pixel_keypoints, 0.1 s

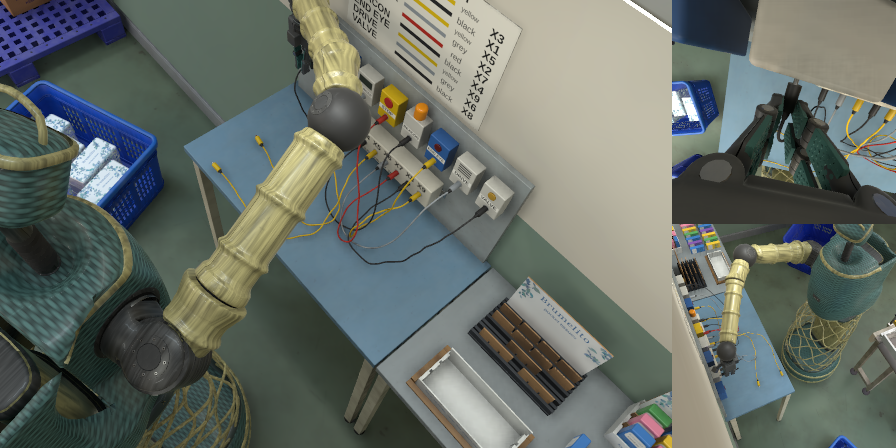R -79 -436 1561, -2 47 88, 64 68 -35, 13. Base. Camera 2272, 6 -49 -87

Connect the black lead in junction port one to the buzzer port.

R472205502470253501475259504
